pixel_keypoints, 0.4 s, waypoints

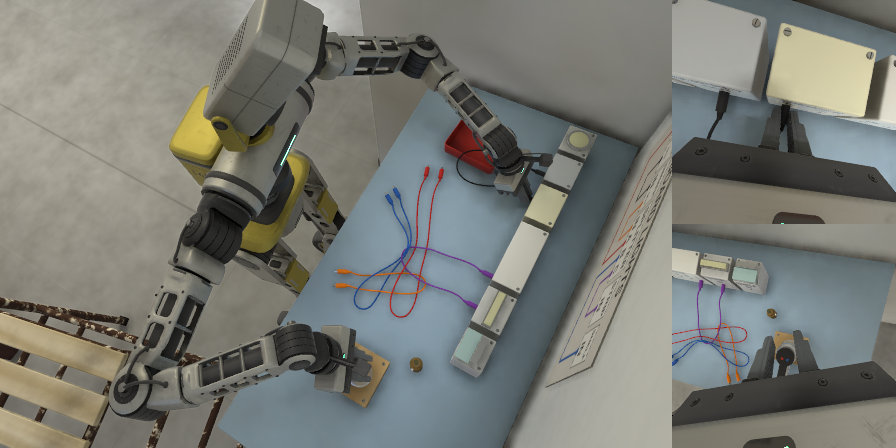R 54 275 979, 57 37 73, -12 92 -37, 27. L 484 -74 1309, 53 55 65, -51 82 -27, 11. Base. Camera 1274, -14 -39 -91

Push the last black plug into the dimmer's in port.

R491696500 L672412501683466500690444503 B500500500
